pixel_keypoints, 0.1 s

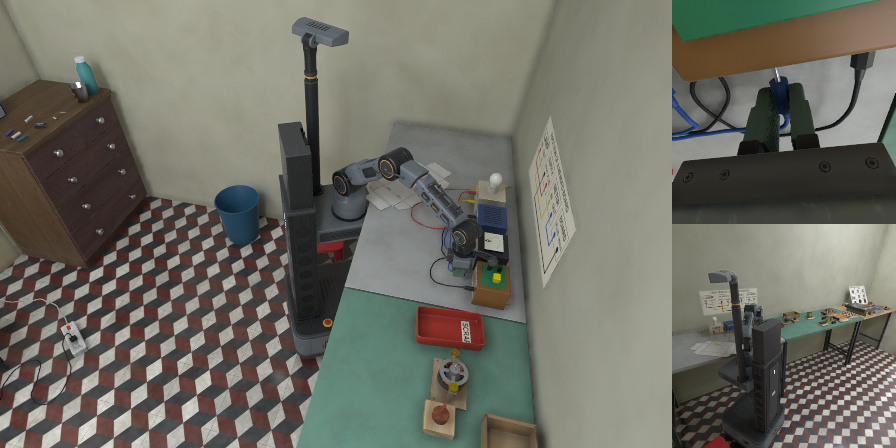R 426 164 1487, 5 73 68, -25 67 -70, 13. Base. Camera 1195, 1 -72 -69

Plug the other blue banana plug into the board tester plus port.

R626533500621565497620572503 B500500500
